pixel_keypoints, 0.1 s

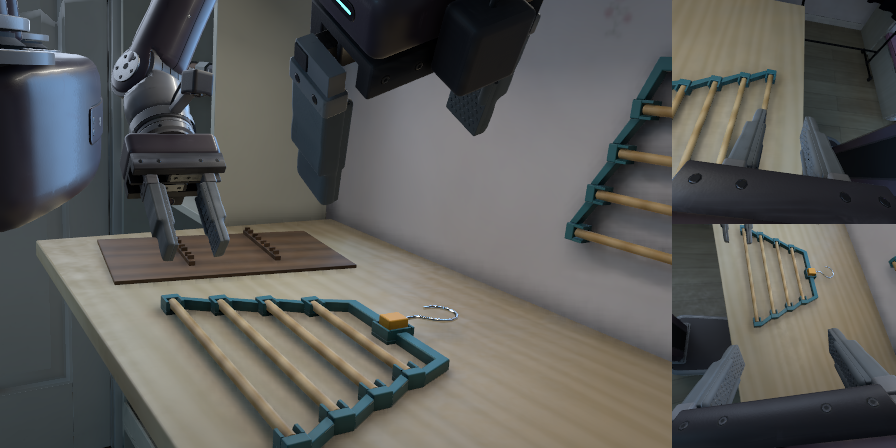R 35 -49 370, -8 55 83, 84 -41 35, 94. L -138 17 641, 34 80 -49, -87 6 -50, 40. Base. Camera 315, 7 -97 -23

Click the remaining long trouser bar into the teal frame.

R605110499 L331388501 B500500500
